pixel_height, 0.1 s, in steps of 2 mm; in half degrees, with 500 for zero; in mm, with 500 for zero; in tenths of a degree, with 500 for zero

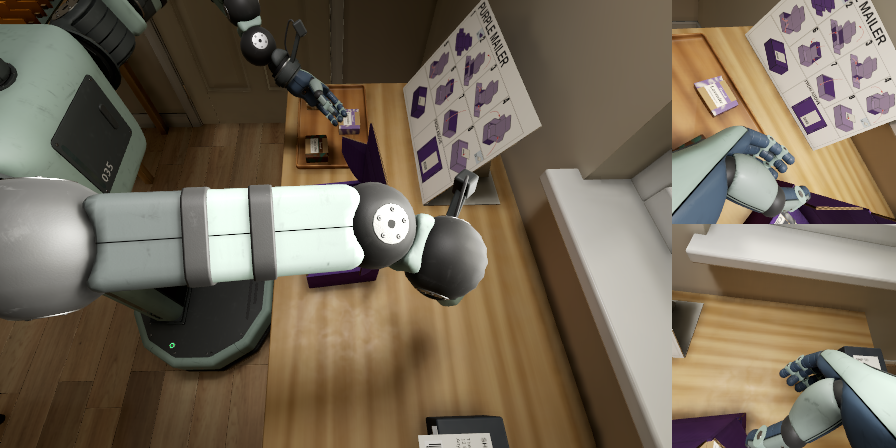R 129 448 181, -24 78 58, 74 53 -41, 64, tips 12 1 105, 18 78 106, 3 77 105, -10 78 102. L 2 503 542, 60 16 -78, -45 -74 -50, 27, tips 12 -20 105, 18 -59 105, 4 -59 105, -11 -60 102. Base. Camera 1476, 0 88 48, 100 0 0

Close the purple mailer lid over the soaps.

R428258517489489487501t500500500m500499500r500500500 L335113485507495486496t500498500i500502500m500501500r500502500 B500500500
